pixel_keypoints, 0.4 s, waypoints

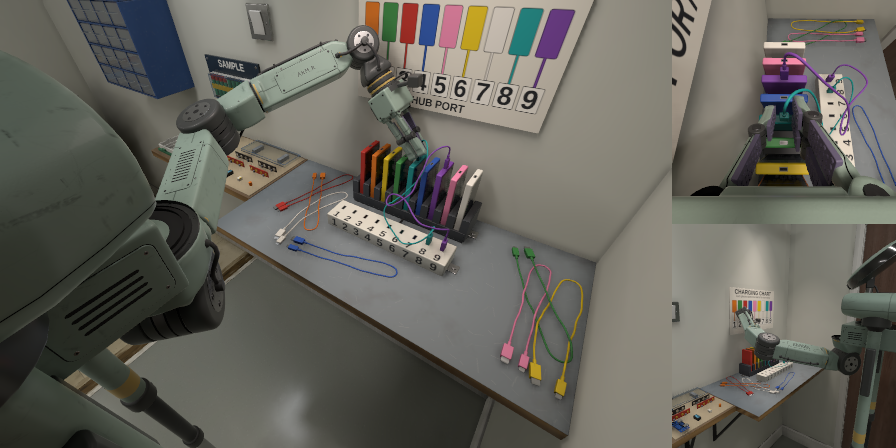R 189 -176 711, 55 81 21, -59 55 -59, 21. Base. Camera 534, -4 -75 -66

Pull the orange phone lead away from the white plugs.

R541272454567345475559355474 B500500500
